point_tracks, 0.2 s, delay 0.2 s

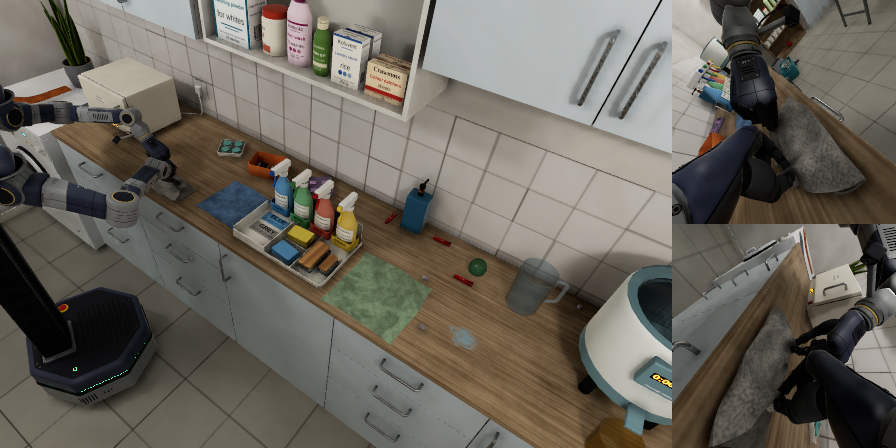R -668 -177 1769, 34 36 87, -68 -55 49, 0, tips 13 37 125, 17 52 126, 7 45 63, -10 42 56, -22 42 51. L -748 -237 1821, 3 64 77, -76 -48 43, 0, tips 16 -40 123, 16 -57 124, 6 -45 63, -10 -43 56, -22 -42 51. Base. Camera 1197, 7 -71 -70
0: (154.3, 166.8, 1.665)
1: (176.0, 181.6, 1.764)
2: (173.6, 179.3, 1.774)
3: (0.013, 0.037, 0.125)
4: (0.017, 0.052, 0.126)
5: (0.007, 0.045, 0.063)
6: (-0.010, 0.042, 0.056)
7: (-0.022, 0.042, 0.051)
10: (150.6, 146.0, 1.729)
11: (159.4, 166.7, 1.826)
12: (162.2, 168.7, 1.817)
13: (0.016, -0.040, 0.123)
14: (0.016, -0.057, 0.124)
15: (0.006, -0.045, 0.063)
16: (-0.010, -0.043, 0.056)
17: (-0.022, -0.042, 0.051)
base: (0.000, 0.000, 0.000)

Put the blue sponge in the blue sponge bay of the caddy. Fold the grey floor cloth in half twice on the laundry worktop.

0: (158.1, 167.0, 1.681)
1: (179.3, 181.6, 1.781)
2: (176.9, 179.3, 1.791)
3: (0.016, 0.054, 0.120)
4: (0.019, 0.037, 0.120)
7: (-0.021, 0.041, 0.051)
10: (154.0, 146.4, 1.745)
11: (162.4, 167.0, 1.841)
12: (165.2, 169.0, 1.832)
13: (0.016, -0.048, 0.120)
14: (0.018, -0.047, 0.120)
15: (0.006, -0.044, 0.063)
16: (-0.011, -0.042, 0.056)
17: (-0.021, -0.041, 0.052)
